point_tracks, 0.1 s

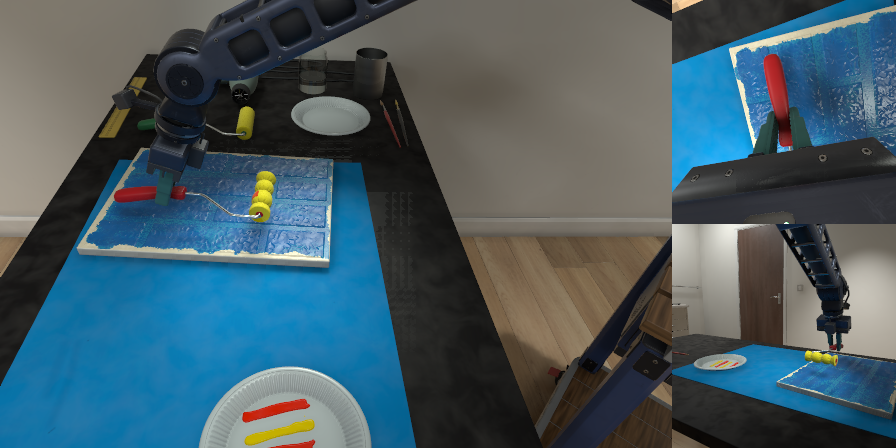R -277 -51 738, -38 70 60, 0 -65 76, 17. Camera 541, 6 -75 -66
0: (177.0, 130.9, 0.666)
1: (161.0, 198.8, 0.724)
2: (167.4, 185.0, 0.753)

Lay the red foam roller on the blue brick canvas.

0: (176.7, 117.3, 0.713)
1: (163.3, 178.6, 0.779)
2: (166.7, 171.9, 0.794)
